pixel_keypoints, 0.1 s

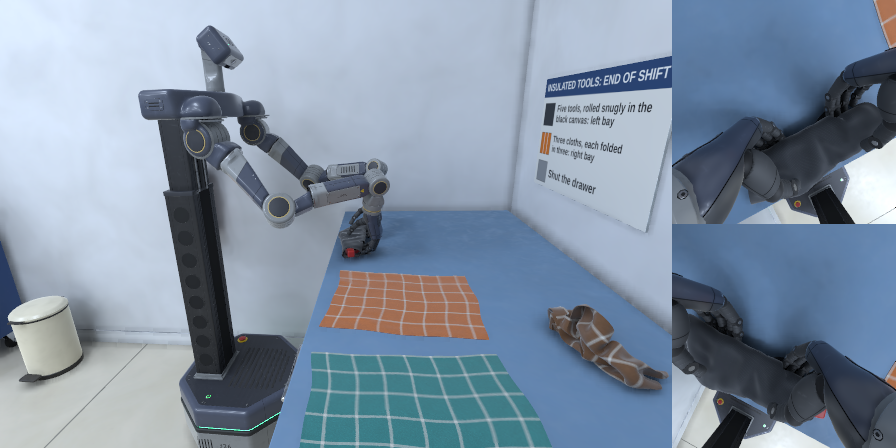R 73 51 1221, -64 52 56, 71 68 18, 54, tips 15 13 125, 21 83 125, 4 81 125, -13 82 122, -27 83 109. L 85 16 1331, -72 70 -2, -69 -72 -9, 55, tips 15 -13 125, 21 -83 125, 4 -82 126, -13 -82 122, -27 -84 110. Base. Camera 1282, -4 -95 -30

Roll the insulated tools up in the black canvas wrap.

R543492499511510500529532500t500497500i500500501m500502500r500502500l500503500 L542470500513493501529517500t500502500i500499500m500498500r500498500l500498499 B500500500
